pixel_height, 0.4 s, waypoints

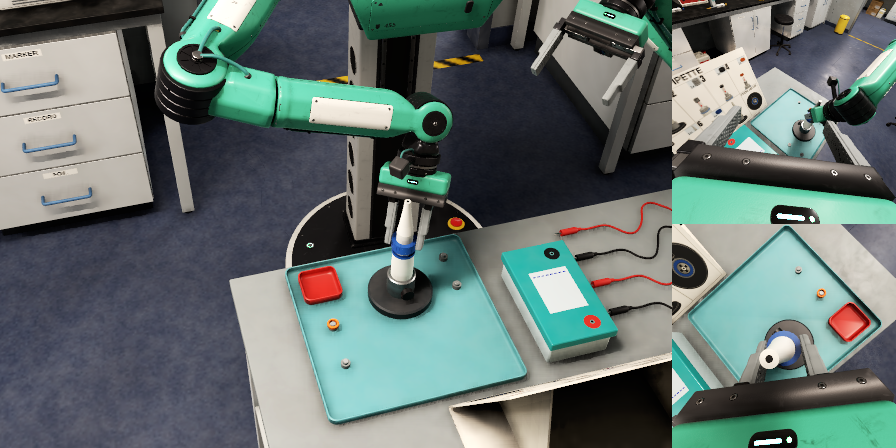R 114 1039 952, -13 88 -45, -96 0 29, 41. L 355 769 1026, -56 49 -67, -75 3 66, 110. Camera 1191, 0 73 69, 100 0 0

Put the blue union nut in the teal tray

R403238152500404500491 L572080422500500500500
